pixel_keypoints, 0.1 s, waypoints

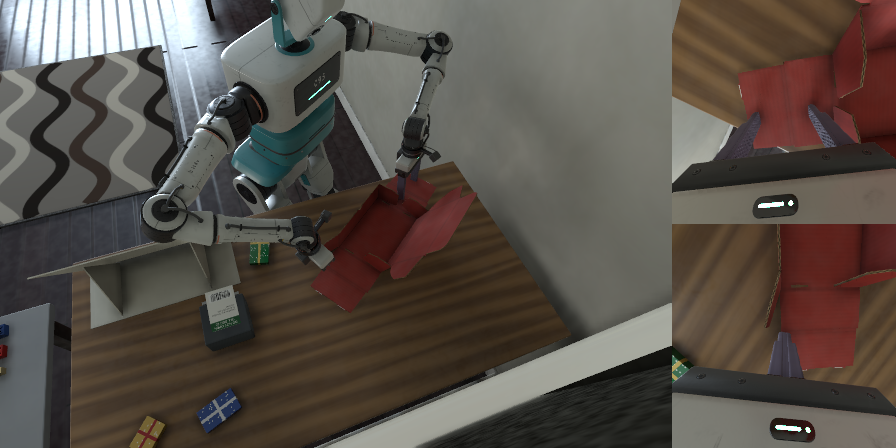R -43 123 1112, 16 41 90, 71 59 -39, 0. L 255 -133 1298, 8 59 81, -56 69 -45, 90. Base. Camera 1042, 3 -52 -85

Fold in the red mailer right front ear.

R467534505473549506479558503 L573409504562461502577428506 B500500500
